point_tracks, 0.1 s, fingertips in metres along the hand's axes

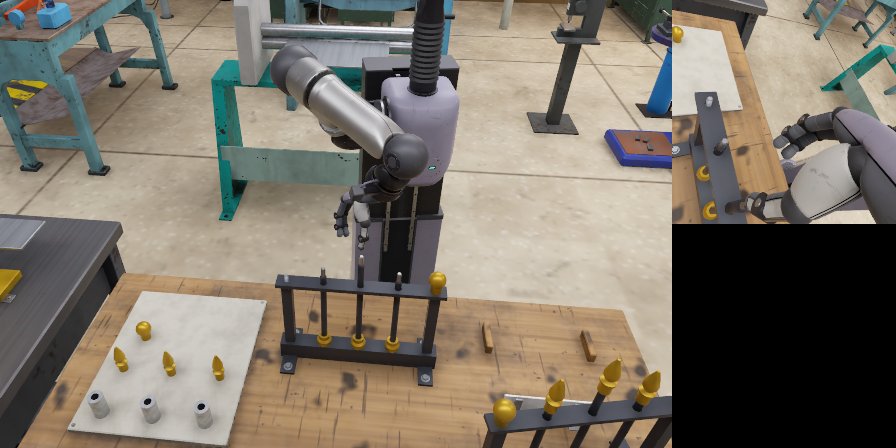R 28 23 962, -11 92 37, -52 -37 77, 44, tips 13 11 104, 20 68 105, 6 67 105, -8 34 55. Base. Camera 906, 0 -79 -61
0: (359.0, 171.8, 0.917)
1: (360.7, 243.2, 0.937)
2: (341.3, 229.2, 0.986)
3 thumb: (0.013, 0.011, 0.104)
4 index: (0.020, 0.068, 0.105)
5 middle: (0.006, 0.067, 0.105)
6 ring: (-0.008, 0.034, 0.055)
base: (0.000, 0.000, 0.000)

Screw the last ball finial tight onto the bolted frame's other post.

0: (320.0, 173.8, 0.939)
1: (322.7, 244.1, 0.954)
2: (300.0, 232.2, 0.997)
3 thumb: (0.012, 0.011, 0.104)
4 index: (0.020, 0.067, 0.105)
